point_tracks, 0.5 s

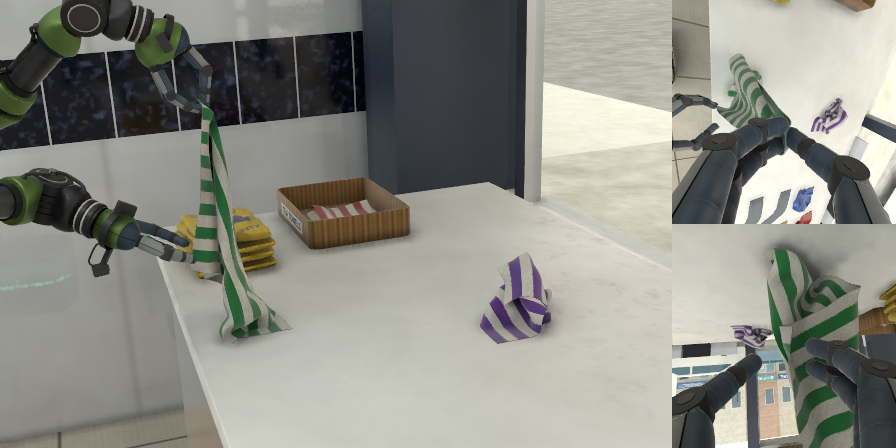R -258 48 1428, 81 33 49, -43 -25 87, 40, tips 0 -30 145, 12 28 146, -12 28 146. L -233 -206 1447, 47 79 39, 81 -56 17, 0, tips 0 7 146, 12 -4 145, -12 -5 148. Base. Camera 644, -5 -95 -30
0: (113.8, 228.0, 1.369)
1: (185.8, 256.6, 1.402)
2: (176.0, 246.5, 1.454)
3: (0.000, -0.030, 0.145)
4: (0.012, 0.028, 0.146)
5: (-0.012, 0.028, 0.146)
10: (158.5, 39.2, 1.401)
11: (202.4, 98.2, 1.449)
12: (192.5, 104.5, 1.445)
13: (0.000, 0.007, 0.146)
14: (0.012, -0.004, 0.145)
15: (-0.012, -0.005, 0.148)
base: (0.000, 0.000, 0.000)

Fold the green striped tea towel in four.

0: (137.6, 236.1, 1.389)
1: (208.1, 263.9, 1.422)
2: (197.6, 253.3, 1.475)
10: (158.5, 39.2, 1.401)
11: (202.4, 98.1, 1.449)
12: (192.5, 104.4, 1.445)
13: (0.000, -0.006, 0.139)
14: (0.012, 0.002, 0.142)
15: (-0.012, 0.007, 0.142)
